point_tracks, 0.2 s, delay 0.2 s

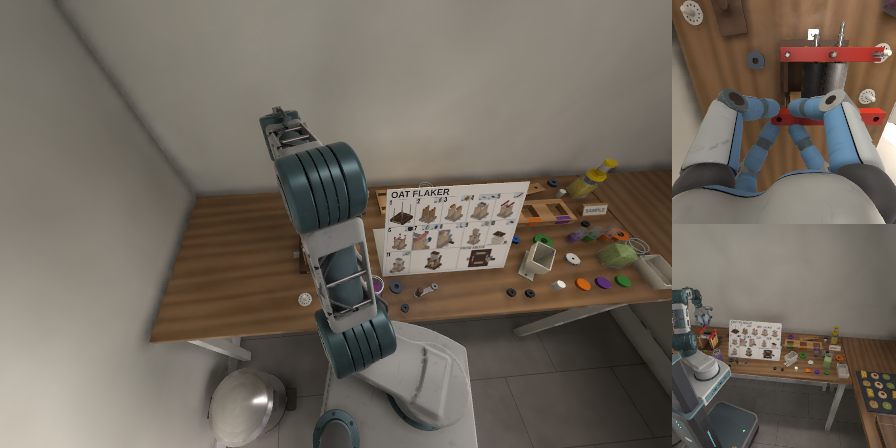R -85 -58 738, 9 56 82, -65 66 -38, 23, tips 0 -21 155, 21 0 156, 0 21 155, -22 0 156. Base. Head 10 55. Camera 768, 0 -57 -82
0: (298.8, 175.9, 0.639)
1: (312.2, 199.8, 0.746)
2: (302.5, 208.7, 0.730)
3: (0.000, -0.021, 0.155)
4: (0.021, 0.000, 0.156)
5: (0.000, 0.021, 0.155)
6: (-0.022, 0.000, 0.156)
base: (0.000, 0.000, 0.000)
head: (0.175, 0.961)

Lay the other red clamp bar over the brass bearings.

0: (292.4, 182.8, 0.644)
1: (304.7, 207.1, 0.748)
2: (298.3, 213.0, 0.737)
3: (0.000, 0.006, 0.138)
4: (-0.020, 0.000, 0.124)
5: (-0.001, -0.019, 0.124)
6: (0.020, 0.000, 0.123)
